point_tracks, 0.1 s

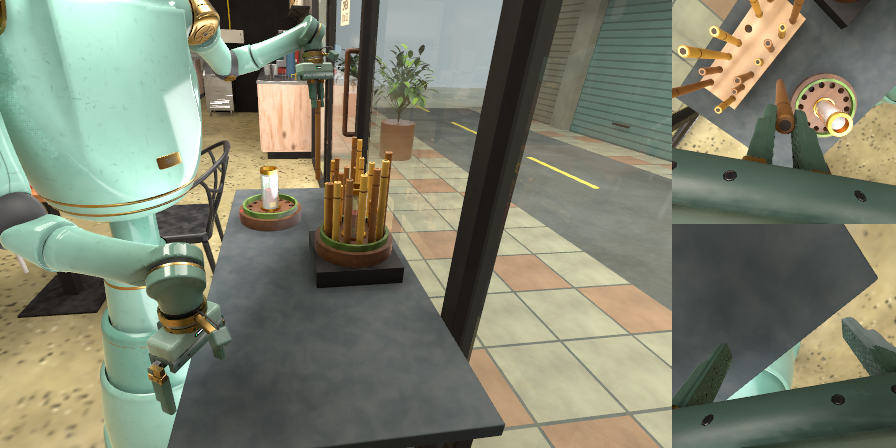R -235 256 619, -3 90 44, -38 40 -84, 110. L -60 -389 1193, 8 95 31, -81 24 -54, 16. Base. Camera 567, 3 -90 -44
0: (184.3, 319.8, 0.567)
1: (219.6, 349.4, 0.674)
2: (165.2, 407.3, 0.565)
10: (312.9, 62.7, 1.157)
11: (311.9, 103.2, 1.184)
12: (321.2, 102.4, 1.203)
base: (0.000, 0.000, 0.000)

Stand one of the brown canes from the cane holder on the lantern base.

10: (296.3, 66.2, 1.166)
11: (296.8, 106.2, 1.197)
12: (302.4, 105.9, 1.207)
